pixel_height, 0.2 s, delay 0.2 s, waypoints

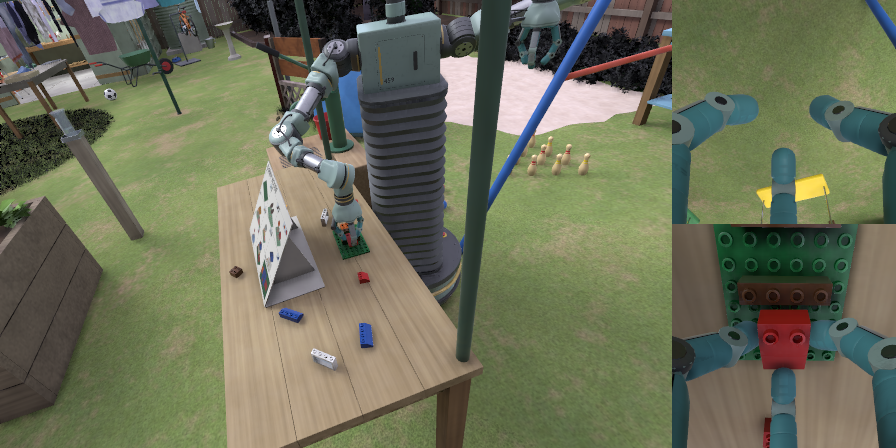R -71 750 909, 0 100 0, 96 0 -28, 33, tips 0 -25 147, 22 13 147, -21 12 147. L 526 334 1099, 0 100 0, -45 0 89, 40, tips 0 28 147, 24 -14 147, -24 -14 147. Base. Camera 802, -10 60 79, 99 16 0

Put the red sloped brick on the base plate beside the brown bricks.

R351237049497501499486t500505499i495495498m502498499 L533060468500500500501i501500501m500500500 B500500500
